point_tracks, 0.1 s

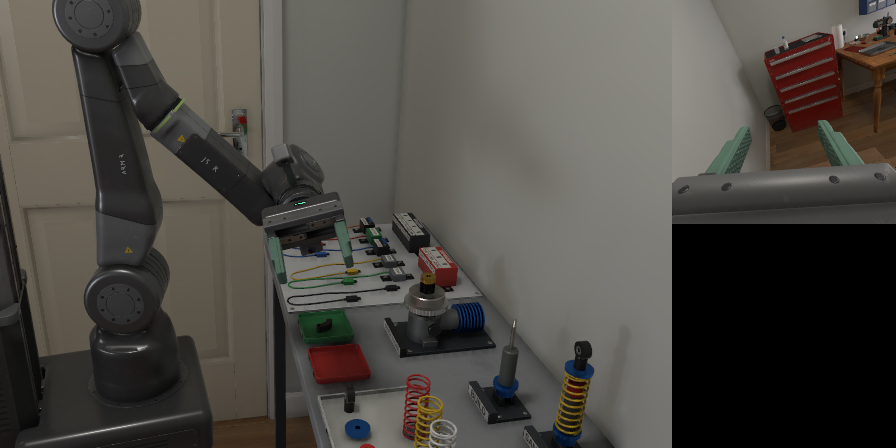R -28 52 845, 17 57 -80, -97 24 -3, 76. Base. Camera 1503, 2 -92 -39
0: (301.5, 211.2, 0.941)
1: (349.7, 254.7, 0.846)
2: (277.0, 272.6, 0.843)
base: (0.000, 0.000, 0.000)

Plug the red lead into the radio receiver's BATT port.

0: (323.1, 205.1, 0.980)
1: (377.5, 248.2, 0.898)
2: (318.7, 265.2, 0.884)
